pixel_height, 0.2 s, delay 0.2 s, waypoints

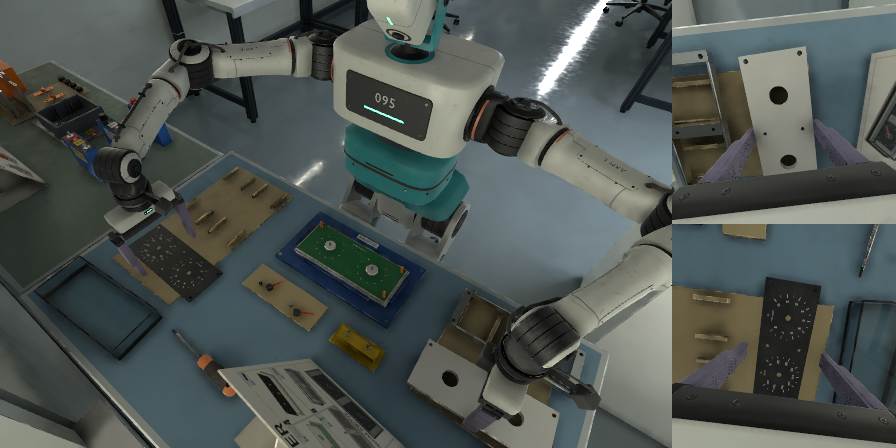R -394 705 520, 0 100 0, -61 0 -79, 128. L 267 709 199, 0 100 0, -55 0 -84, 100. Base. Camera 748, 0 76 65, 100 -1 0

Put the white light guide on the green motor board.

R166249044 L470369079500501499488 B499500500
